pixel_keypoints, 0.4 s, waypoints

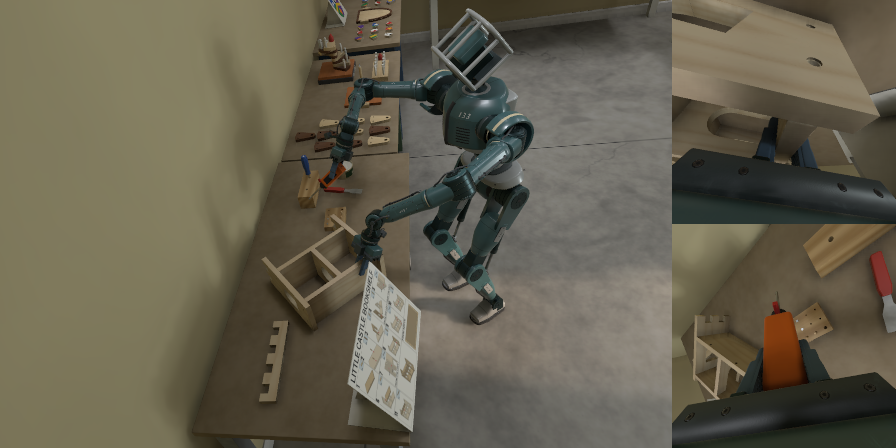R -6 -203 1896, -29 85 45, 39 -32 86, 42. L 85 167 1686, -25 87 42, 58 48 -65, 18. Base. Camera 1386, -17 -71 -68

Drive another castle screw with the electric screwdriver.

R494386496487430503496427491 L532525500525570503521565497 B500500500
